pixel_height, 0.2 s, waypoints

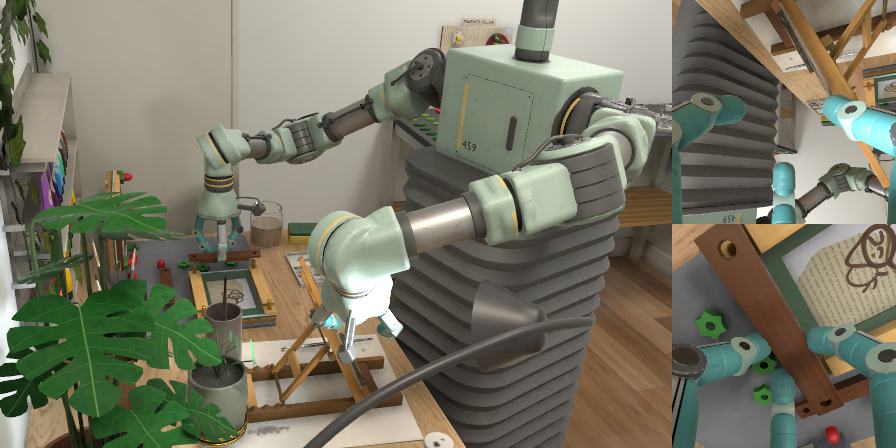R -210 690 1327, 0 100 -1, -69 -1 -72, 26, tips 0 -19 145, 23 13 147, -16 8 145. L 69 528 851, 13 75 65, -91 36 -22, 61, tips 0 39 147, 33 -19 146, -33 -19 146. Base. Camera 763, 3 42 91, 100 -6 0

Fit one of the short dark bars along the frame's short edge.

R218253068498499499485t500503499i490494496m505501499 L360311235500500500501t500500500i500500500m500499500 B500500500
